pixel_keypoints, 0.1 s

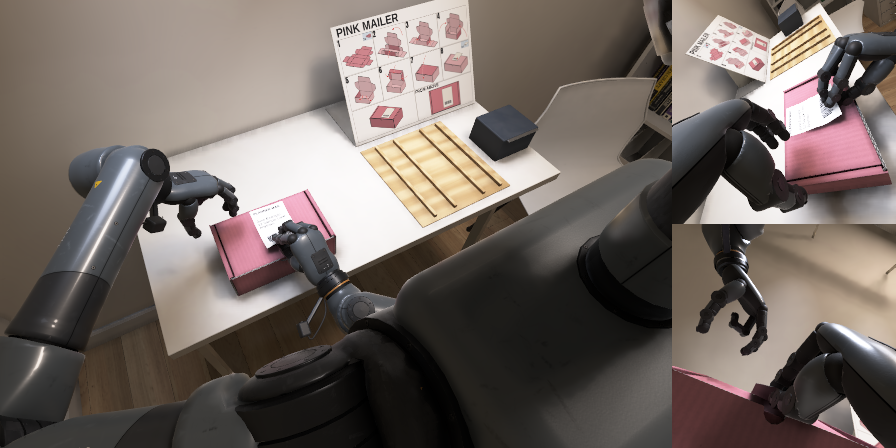R -114 24 749, -64 -31 70, -13 -86 -50, 0, tips 17 31 123, 23 44 122, 6 45 124, -13 42 58. L -237 -9 718, 0 58 81, -68 59 -42, 60, tips 17 -8 124, 27 -85 125, 6 -85 125, -13 -40 67. Base. Camera 1501, 0 -59 -81

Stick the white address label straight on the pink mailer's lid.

R479544486444520492442508493t501504499i500500500m500499500r500499501 L358428500360509502393475498t500500500i500500501m500499500r500500500 B500500500
